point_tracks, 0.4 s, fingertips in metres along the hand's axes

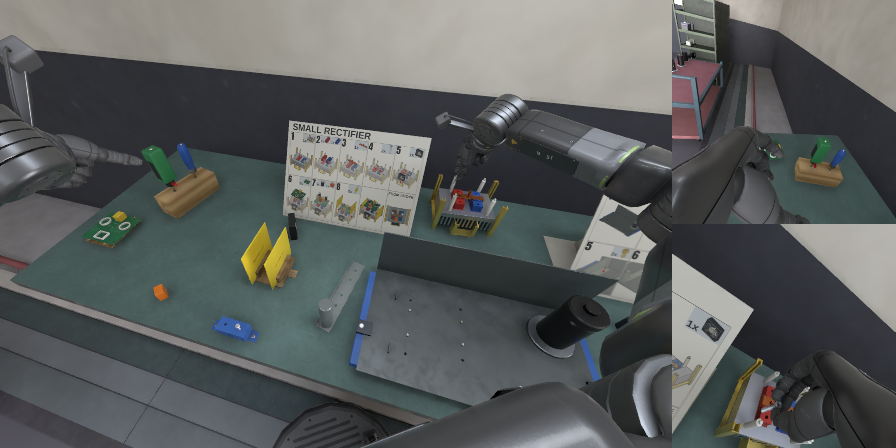R 343 -142 722, 0 69 72, 37 -68 64, 4, tips 15 36 124, 24 57 125, 6 52 126, -10 40 64, -22 40 58. L -393 -113 451, 13 -11 99, 99 11 -11, 53, tips 15 1 125, 15 -92 126, 6 -43 72, -10 -40 64, -21 -39 58. Base. Head -16 47. Camera 633, 0 -68 -73
0: (476.5, 130.0, 0.635)
1: (459.4, 173.6, 0.715)
2: (459.9, 168.9, 0.730)
3 thumb: (0.015, 0.036, 0.124)
4 index: (0.024, 0.057, 0.125)
5 middle: (0.006, 0.052, 0.126)
6 ring: (-0.010, 0.040, 0.064)
7 little: (-0.022, 0.040, 0.058)
10: (12.6, 143.8, 0.332)
11: (125.3, 159.1, 0.447)
12: (87.2, 155.4, 0.455)
13 thumb: (0.015, 0.001, 0.125)
14 index: (0.015, -0.092, 0.126)
15 middle: (0.006, -0.043, 0.072)
16 ring: (-0.010, -0.040, 0.064)
17 little: (-0.021, -0.039, 0.058)
base: (0.000, 0.000, 0.000)
head: (-0.277, 0.823)

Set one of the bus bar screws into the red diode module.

0: (483.4, 141.1, 0.685)
1: (466.6, 180.4, 0.765)
2: (467.5, 176.6, 0.778)
3 thumb: (0.015, 0.038, 0.124)
4 index: (0.024, 0.056, 0.125)
5 middle: (0.006, 0.051, 0.125)
7 little: (-0.021, 0.040, 0.058)
10: (12.9, 143.6, 0.333)
11: (125.4, 159.0, 0.447)
12: (87.4, 155.3, 0.455)
13 thumb: (0.015, 0.000, 0.125)
14 index: (0.015, -0.093, 0.126)
15 middle: (0.006, -0.043, 0.073)
16 ring: (-0.010, -0.040, 0.065)
head: (-0.276, 0.822)
